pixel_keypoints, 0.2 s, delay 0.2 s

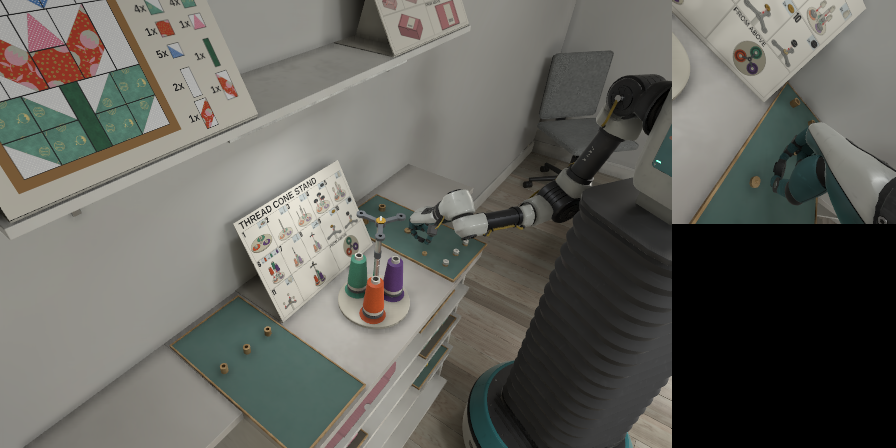R 269 45 1404, 12 68 72, -76 -41 51, 12, tips 15 28 124, 15 65 125, 7 45 63, -10 43 56, -22 42 51. Base. Camera 941, 1 -80 -61

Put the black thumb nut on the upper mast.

R582491496590519508585515503t501510497i501490497m500500500r500499500l501499501 B500500500
